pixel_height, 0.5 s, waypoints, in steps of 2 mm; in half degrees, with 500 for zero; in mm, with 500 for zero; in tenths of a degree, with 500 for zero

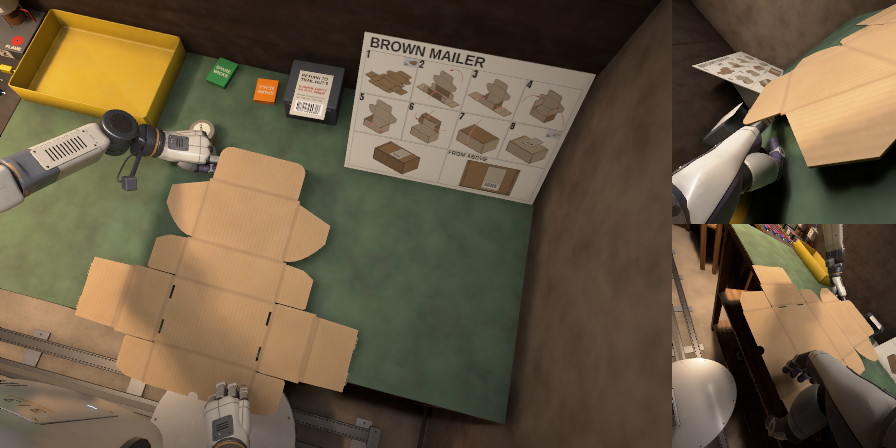R -187 964 -54, 3 100 -8, -33 9 94, 68, tips 15 13 124, 21 96 125, 4 97 124, -12 96 122, -28 97 106. L -271 1004 475, 26 97 2, -96 26 -7, 0, tips 27 -84 88, 27 -145 95, 5 -40 64, -10 -38 59, -21 -38 54. Base. Camera 1871, 1 94 33, 100 -1 0

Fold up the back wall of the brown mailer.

R266400461504472503499t500500500i499500500m499499501r500501500l500500500 L212170434t500500500i500500500m500500500r500500500l500500500 B500500500
